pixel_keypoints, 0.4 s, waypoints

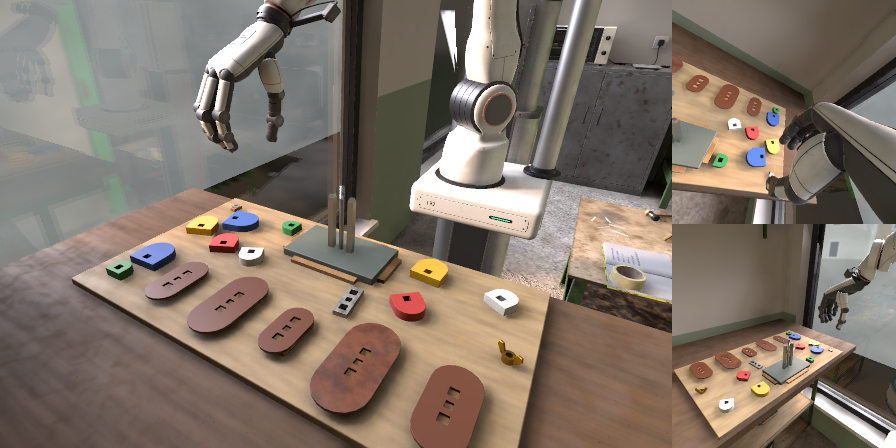R -157 -162 736, -1 89 46, -74 31 -59, 67, tips 22 23 177, 30 111 178, 6 111 178, -18 111 173, -39 114 155. Base. Camera 380, 1 -88 -47

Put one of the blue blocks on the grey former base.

R404263491436365474386370510t500500500i500499500m500500500r500500500l500500500 B500500500
